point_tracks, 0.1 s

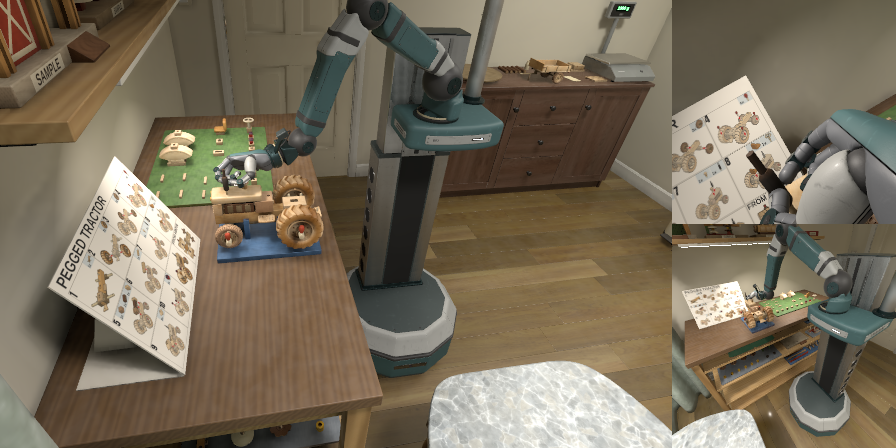R -274 -94 1014, -39 78 -49, -92 -26 31, 1, tips 18 34 106, 19 58 108, 7 44 67. Base. Camera 1560, 4 -80 -59
0: (247.8, 150.9, 1.072)
1: (227.6, 185.9, 1.011)
2: (220.4, 183.8, 1.017)
3: (0.018, 0.034, 0.106)
4: (0.019, 0.058, 0.108)
5: (0.007, 0.044, 0.067)
base: (0.000, 0.000, 0.000)

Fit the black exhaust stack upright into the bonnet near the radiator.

0: (247.8, 150.8, 1.073)
1: (227.7, 185.8, 1.011)
2: (220.4, 183.8, 1.018)
3: (0.018, 0.033, 0.106)
4: (0.019, 0.059, 0.108)
